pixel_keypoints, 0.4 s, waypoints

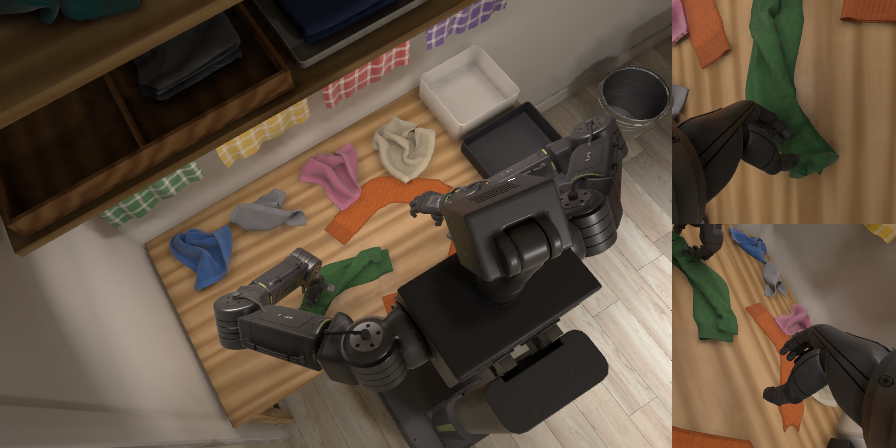R 241 -15 1422, 9 36 93, -87 -42 25, 50, tips 13 8 105, 18 71 105, 3 71 105, -10 71 102, -23 72 91. L -65 214 1470, -17 86 49, -33 42 -85, 22, tips 12 -22 104, 18 -56 105, 3 -57 106, -10 -57 102, -23 -58 92. Base. Camera 2288, -10 -36 -93

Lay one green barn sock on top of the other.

R592463500600497501578483499t500500500i500500500m500500500r500500500l500501500 L480558477472616484478599487t500500500i500500500m500500500r500500500l499501500 B500500500
